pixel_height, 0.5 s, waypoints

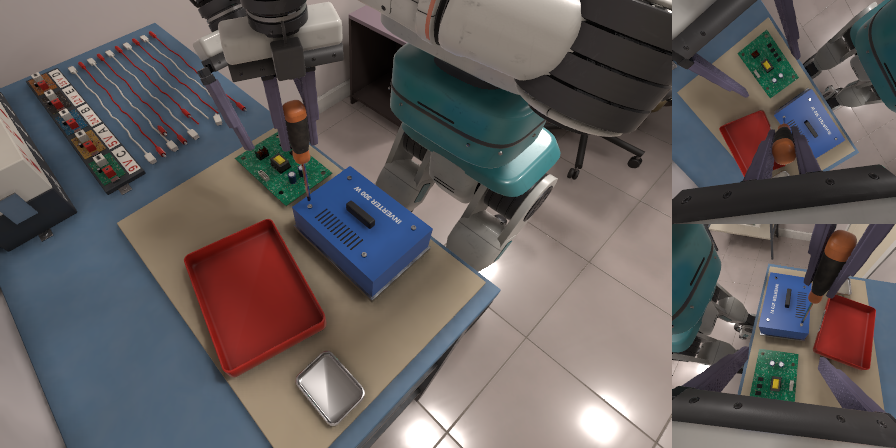R -121 442 526, 34 87 -37, -74 1 -67, 128. L -72 373 413, 0 100 0, 97 0 26, 29. Base. Camera 614, -4 82 57, 100 5 0

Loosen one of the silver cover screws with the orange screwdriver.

R279122172 L298137237499612500471 B500500500
